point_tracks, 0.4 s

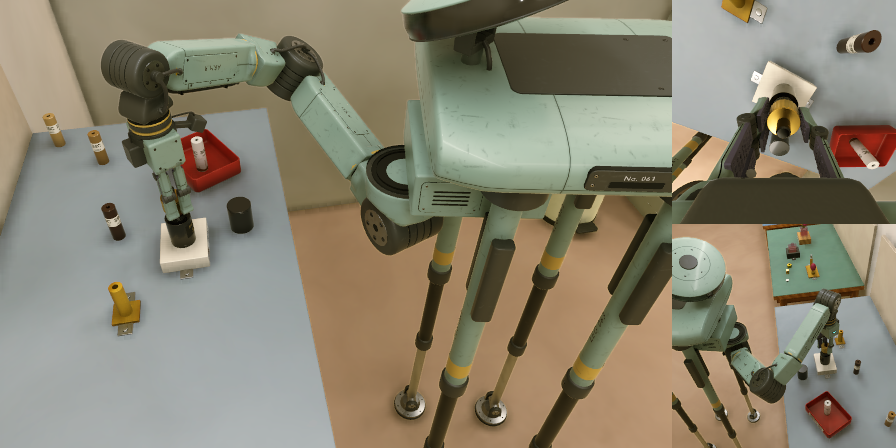R -281 -42 953, 0 71 70, -62 -55 56, 37. Base. Camera 767, 0 -71 -70
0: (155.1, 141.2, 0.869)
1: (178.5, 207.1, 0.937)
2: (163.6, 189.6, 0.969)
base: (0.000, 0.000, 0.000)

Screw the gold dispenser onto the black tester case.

0: (157.8, 148.5, 0.879)
1: (179.4, 211.7, 0.950)
2: (167.3, 197.3, 0.976)
